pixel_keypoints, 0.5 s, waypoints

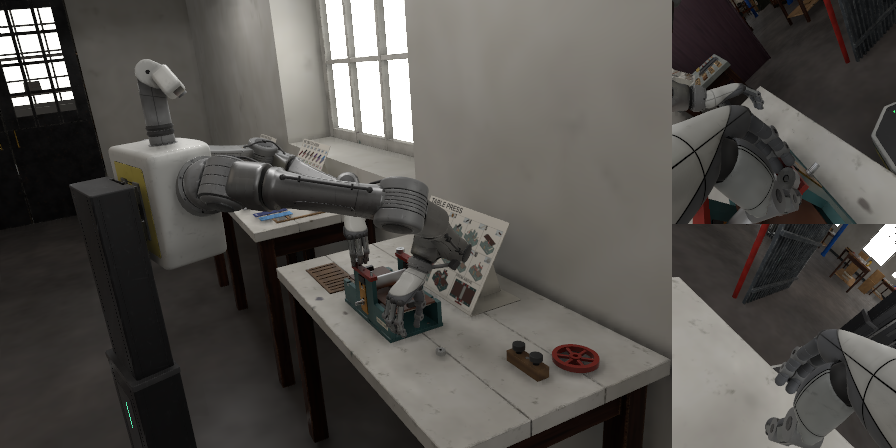R 190 266 1365, 11 95 31, -81 26 -52, 38, tips 14 24 134, 25 78 135, 7 78 135, -12 78 131. L 59 108 1629, 11 95 31, -13 -29 95, 27, tips 15 -29 134, 25 -72 136, 6 -73 135, -11 -74 131. Base. Camera 794, -11 -95 -31

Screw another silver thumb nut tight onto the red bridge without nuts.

R569589500579647498564657501t500500500m500500500r500499500 L514496500519549493518553506t503476492i499515496m500509498r500509500 B500500500
